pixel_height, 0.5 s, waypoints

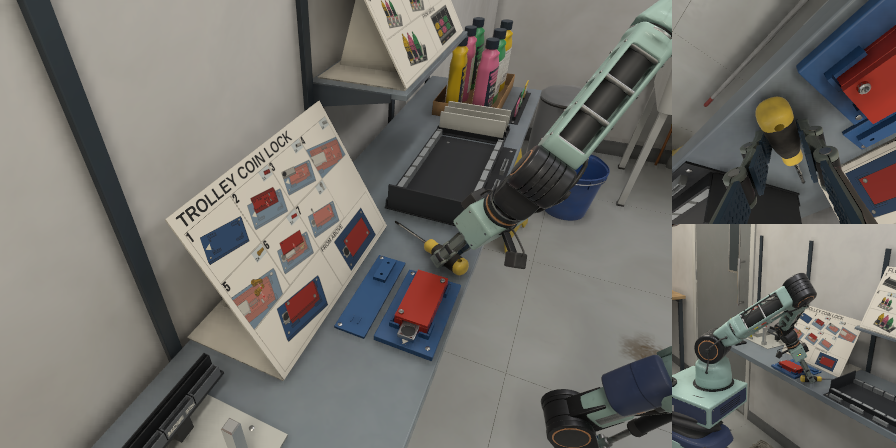R 197 589 661, -28 87 42, -84 0 -55, 32. Camera 615, -2 61 79, 100 3 0

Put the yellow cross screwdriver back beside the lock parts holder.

R448253026500500501518
